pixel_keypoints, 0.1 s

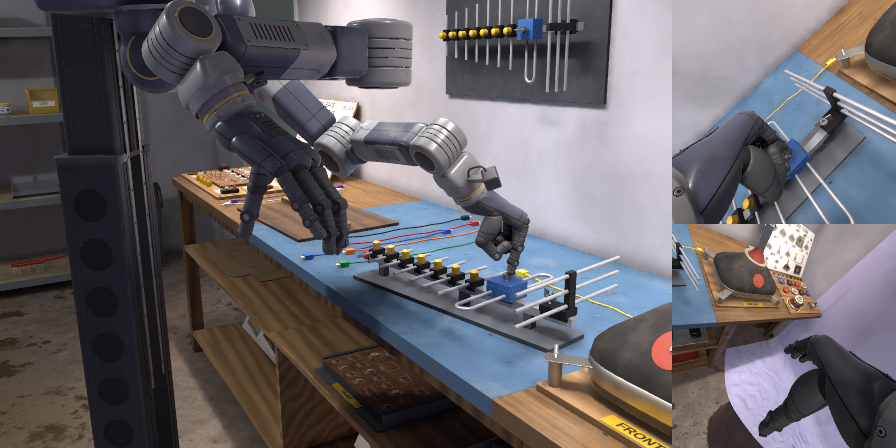R -50 11 737, 3 97 25, 91 8 -41, 96, tips 15 -12 123, 21 106 124, 4 106 125, -13 107 122, -28 104 102. L 276 71 1099, 4 97 24, -93 13 -34, 0, tips 21 -44 80, 17 -57 127, 6 -44 75, -10 -40 66, -23 -39 59. Base. Camera 452, -4 -97 -24

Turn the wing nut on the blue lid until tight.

R447348502407505501500519501 L665446506657553507668550507t500500500i500510497m500500500r500500501l500500500 B500500500
